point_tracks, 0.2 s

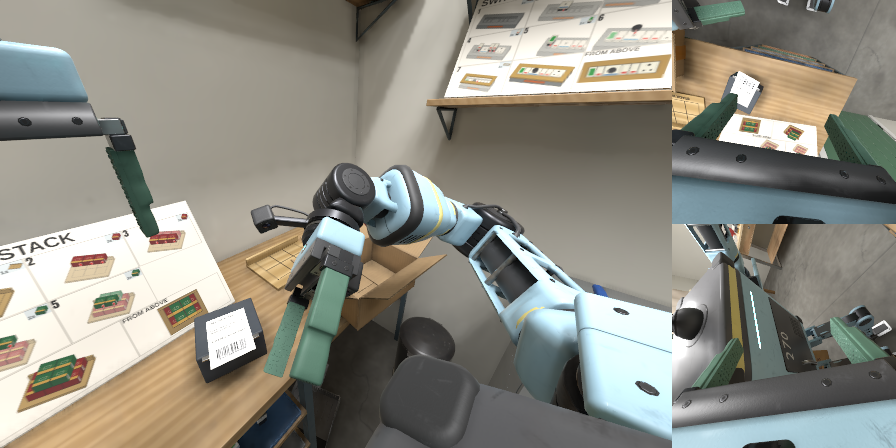R -40 119 195, -24 76 -60, -39 49 78, 110. L -211 18 160, 0 90 44, -66 33 -67, 110. Base. Camera 469, 0 -90 -44
0: (325.6, 246.3, 0.266)
1: (311.8, 359.4, 0.144)
2: (275.2, 361.0, 0.245)
10: (-104.9, 35.2, 0.107)
11: (-152.0, 298.4, 0.117)
12: (150.9, 218.5, 0.204)
base: (0.000, 0.000, 0.000)

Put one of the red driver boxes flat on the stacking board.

0: (326.0, 246.1, 0.267)
1: (312.7, 358.0, 0.145)
2: (275.9, 360.3, 0.246)
10: (-99.0, 36.3, 0.108)
11: (-147.0, 297.0, 0.118)
12: (152.4, 218.3, 0.205)
base: (0.008, -0.018, -0.007)
